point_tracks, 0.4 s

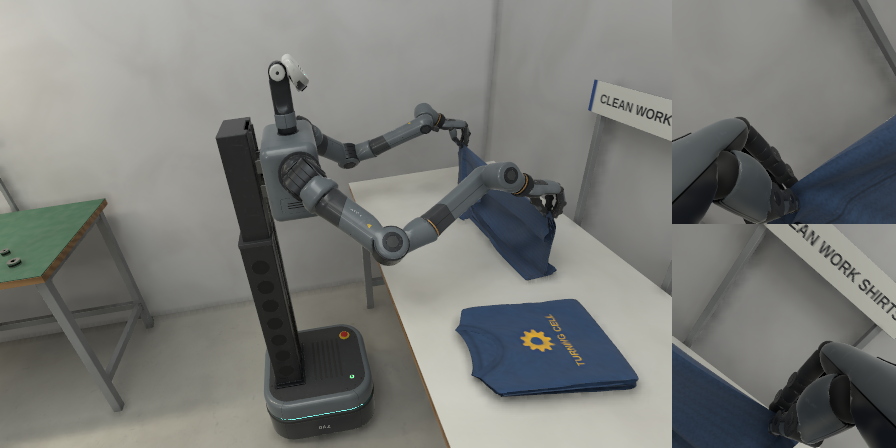R 615 -40 1164, 45 74 50, 88 -46 -11, 0, tips 16 37 125, 24 52 125, 6 53 125, -13 48 121. L 533 -336 1679, 46 74 50, -88 46 13, 0, tips 16 -36 124, 24 -52 125, 6 -53 126, -13 -48 121. Base. Camera 1655, -11 -86 -51
0: (539.2, 175.9, 1.105)
1: (544.1, 210.7, 1.165)
2: (550.6, 207.5, 1.163)
3: (0.016, 0.037, 0.125)
4: (0.024, 0.052, 0.125)
5: (0.006, 0.053, 0.125)
6: (-0.013, 0.048, 0.121)
10: (453.7, 117.6, 1.620)
11: (460.3, 143.7, 1.680)
12: (464.8, 141.4, 1.678)
13: (0.016, -0.036, 0.124)
14: (0.024, -0.052, 0.125)
15: (0.006, -0.053, 0.126)
16: (-0.013, -0.048, 0.121)
base: (0.000, 0.000, 0.000)

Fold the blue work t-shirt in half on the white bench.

0: (529.8, 183.5, 1.112)
1: (536.0, 217.2, 1.173)
2: (542.6, 213.8, 1.170)
3: (0.019, 0.061, 0.116)
4: (0.023, 0.038, 0.120)
5: (0.006, 0.046, 0.122)
6: (-0.013, 0.049, 0.121)
10: (447.6, 122.8, 1.627)
11: (455.2, 148.3, 1.688)
12: (459.5, 145.9, 1.685)
13: (0.019, -0.058, 0.116)
14: (0.023, -0.040, 0.120)
15: (0.006, -0.045, 0.122)
